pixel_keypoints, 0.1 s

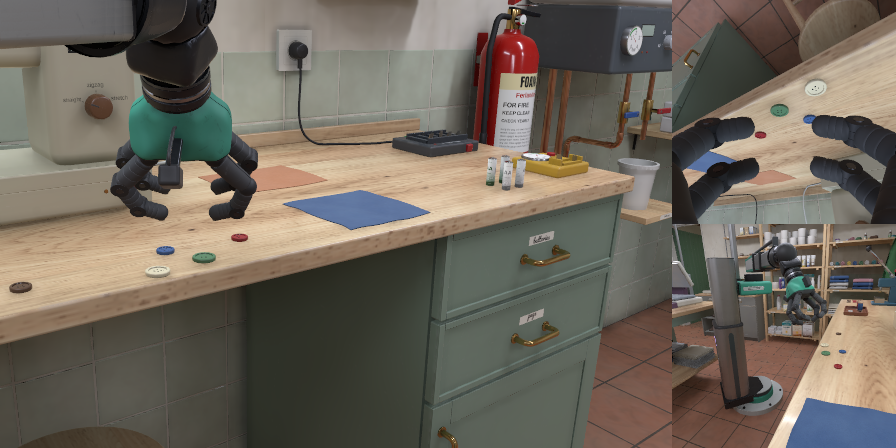R -153 -19 733, -8 65 75, -99 0 -10, 41, tips 18 -28 131, 18 28 131, -18 28 131, -18 -28 131. Camera 289, 3 -95 -30

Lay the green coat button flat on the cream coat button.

R346384510387507511325506511t500499500i500500500m500500500r500500500
